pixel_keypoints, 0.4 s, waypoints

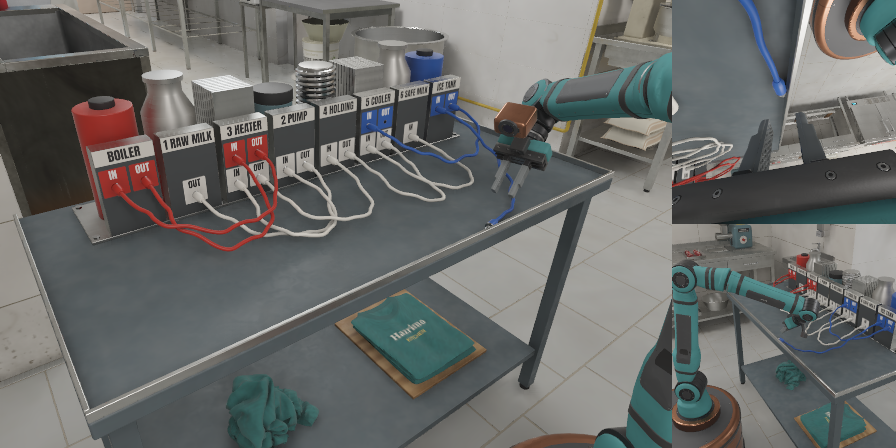R 371 -76 1093, -46 88 -11, 76 33 -56, 28. Camera 568, 2 -86 -51

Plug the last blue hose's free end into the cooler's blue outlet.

R686389513653453513673463513
